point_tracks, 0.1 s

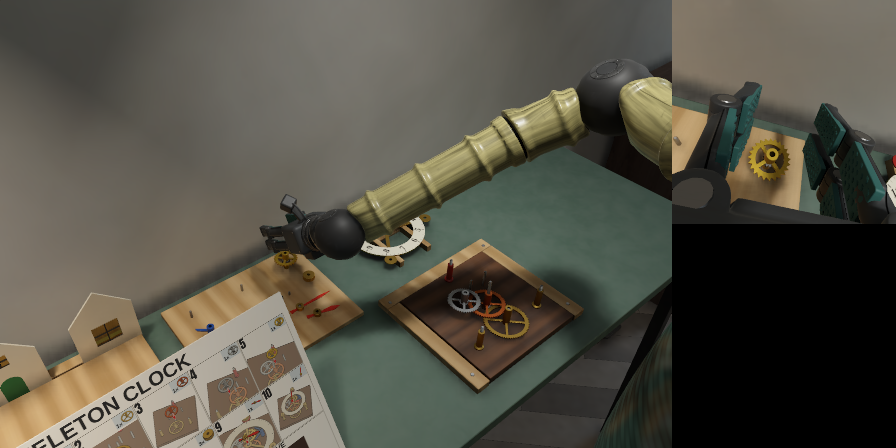R -109 15 1236, -50 -1 87, 79 -41 45, 50. Base. Camera 918, -3 -77 -64
0: (308.7, 231.8, 1.132)
1: (266.8, 237.6, 1.220)
2: (295.7, 223.3, 1.251)
base: (0.000, 0.000, 0.000)

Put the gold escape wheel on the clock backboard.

0: (309.5, 235.7, 1.138)
1: (267.6, 241.1, 1.226)
2: (296.3, 226.7, 1.258)
